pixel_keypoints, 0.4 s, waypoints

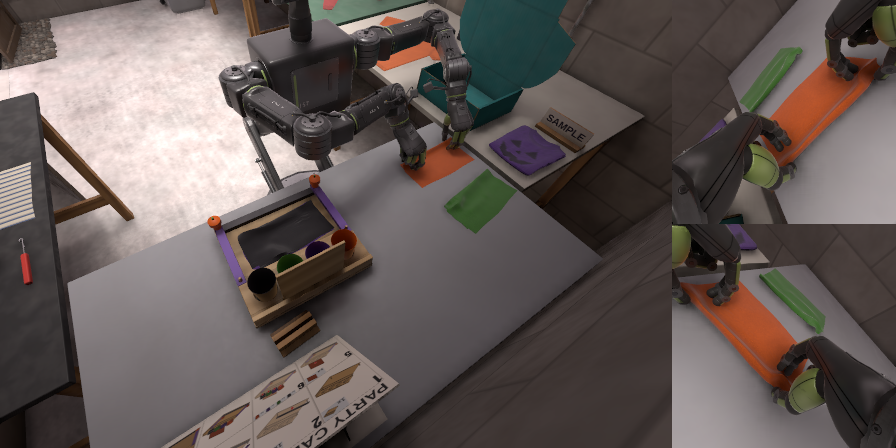R 241 -206 998, -2 55 84, 73 58 -36, 25, tips 15 29 124, 23 69 125, 6 69 125, -10 40 66, -22 39 59. L 390 -288 1055, -3 54 84, -32 -80 51, 25, tips 15 -29 124, 24 -71 125, 6 -69 125, -10 -40 65, -21 -39 59. Base. Camera 725, 1 -56 -83

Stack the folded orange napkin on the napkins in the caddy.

R580363500567402498576410502t500503499i501500501m500498500r500500500l500500500 L622332501607372499612381504t500499500i500504500m500502500r500500500l500500499
